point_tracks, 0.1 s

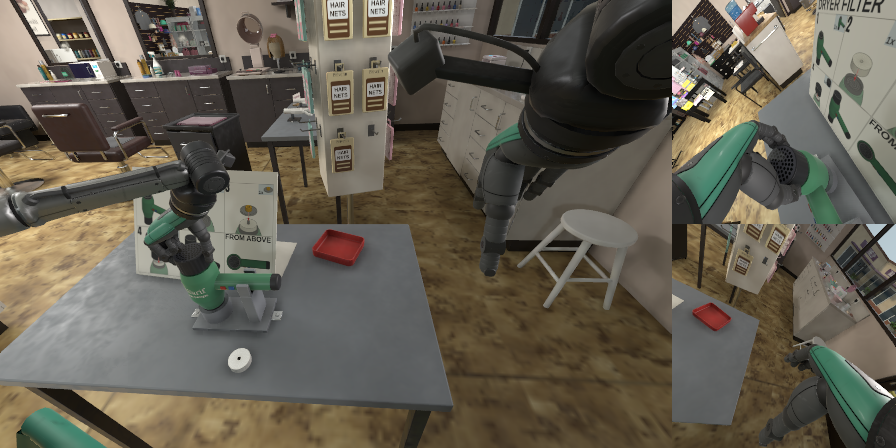R 168 4 300, 5 81 59, 37 -56 74, 96, tips 15 -12 123, 21 106 124, 4 106 125, -13 107 122, -28 104 102. L -289 65 537, 5 81 58, 100 0 -9, 51, tips 15 -12 124, 24 -77 125, 6 -79 125, -10 -42 56, -22 -41 51. Base. Camera 544, -5 -81 -59
0: (525.4, 114.0, 0.229)
1: (488.7, 261.5, 0.257)
2: (484.0, 200.6, 0.342)
3: (0.015, -0.012, 0.123)
4: (0.021, 0.106, 0.124)
5: (0.004, 0.106, 0.125)
6: (-0.013, 0.107, 0.122)
7: (-0.028, 0.104, 0.102)
10: (165.1, 204.4, 0.467)
11: (207.2, 255.9, 0.534)
12: (173.6, 255.4, 0.540)
13: (0.015, -0.012, 0.124)
14: (0.024, -0.077, 0.125)
15: (0.006, -0.079, 0.125)
16: (-0.010, -0.042, 0.056)
17: (-0.022, -0.041, 0.051)
base: (0.000, 0.000, 0.000)

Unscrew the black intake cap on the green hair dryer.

0: (525.5, 114.1, 0.229)
1: (488.7, 261.5, 0.257)
2: (484.0, 200.7, 0.343)
10: (165.3, 204.6, 0.467)
11: (204.0, 255.5, 0.536)
12: (176.5, 256.6, 0.537)
13: (0.017, -0.042, 0.118)
14: (0.022, -0.061, 0.122)
15: (0.006, -0.063, 0.121)
16: (-0.010, -0.041, 0.057)
17: (-0.021, -0.041, 0.052)
